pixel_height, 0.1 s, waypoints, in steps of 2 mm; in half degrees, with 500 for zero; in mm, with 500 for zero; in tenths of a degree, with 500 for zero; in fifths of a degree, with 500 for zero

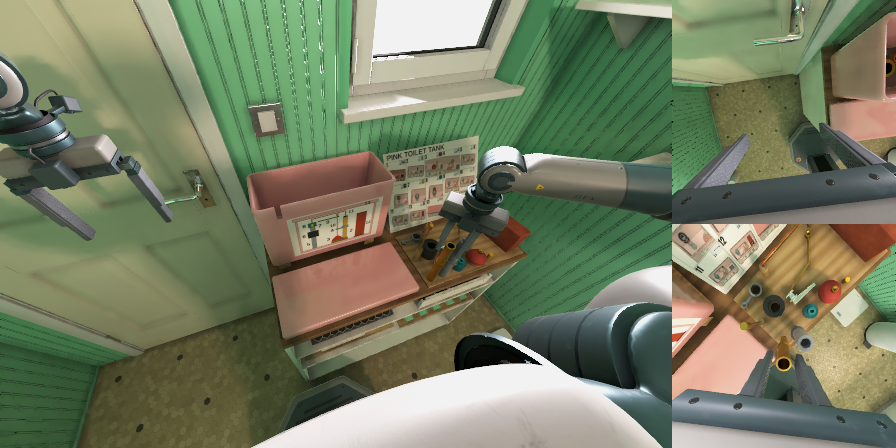R 315 511 363, 0 100 0, 83 0 -55, 40. L -417 334 301, 0 100 0, 94 0 34, 128. Base. Head -20 48. Camera 1469, 0 75 67, 100 0 0

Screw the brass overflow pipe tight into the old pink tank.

R448249477501500500500 L127222567 B500500500
